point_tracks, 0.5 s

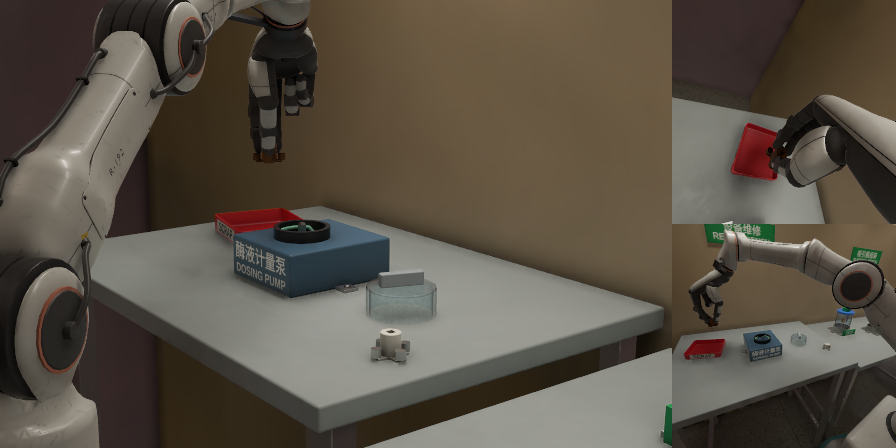R -108 -131 1624, 0 98 21, -13 -20 97, 12, tips 23 48 176, 34 80 178, 8 82 178, -14 61 79, -31 60 72. Camera 408, 0 -97 -23
0: (266.4, 63.6, 1.600)
1: (267.8, 141.4, 1.609)
2: (266.5, 138.9, 1.640)
3: (0.023, 0.048, 0.176)
4: (0.034, 0.080, 0.178)
5: (0.008, 0.082, 0.178)
6: (-0.014, 0.061, 0.079)
7: (-0.031, 0.060, 0.072)

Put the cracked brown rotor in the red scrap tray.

0: (260.3, 109.7, 1.663)
1: (261.0, 183.6, 1.679)
2: (262.4, 181.4, 1.699)
3: (0.025, 0.083, 0.161)
4: (0.030, 0.063, 0.170)
5: (0.007, 0.062, 0.168)
6: (-0.015, 0.062, 0.079)
7: (-0.030, 0.059, 0.073)
